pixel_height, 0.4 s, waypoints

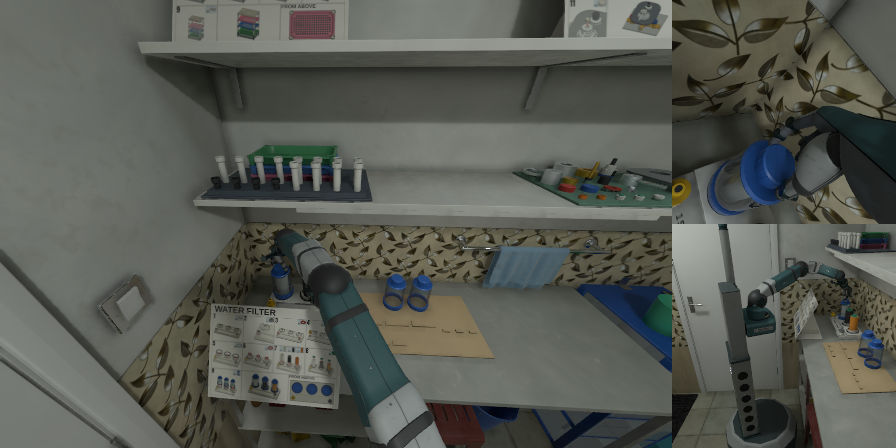R -244 651 746, 0 100 0, -47 0 88, 18, tips -5 23 124, 34 68 125, 7 44 69. Base. Camera 847, 0 50 86, 100 0 0

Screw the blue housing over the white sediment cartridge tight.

R279266197501499500492t516503499i487496498m500500499 B500500500
